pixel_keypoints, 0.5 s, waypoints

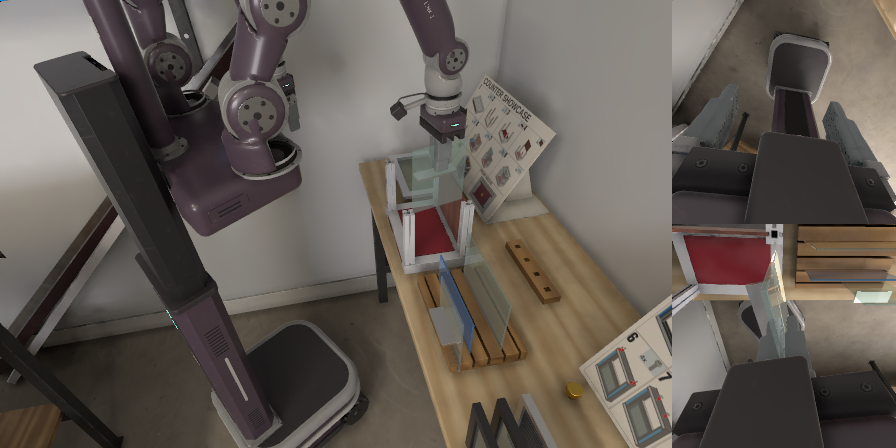R 218 -129 879, 11 77 63, 31 58 -76, 8. L -142 -282 1134, 11 76 64, 63 44 -64, 94. Base. Camera 813, -12 -76 -64

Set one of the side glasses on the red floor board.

R606331523601405518604412525 L438279500 B500500500
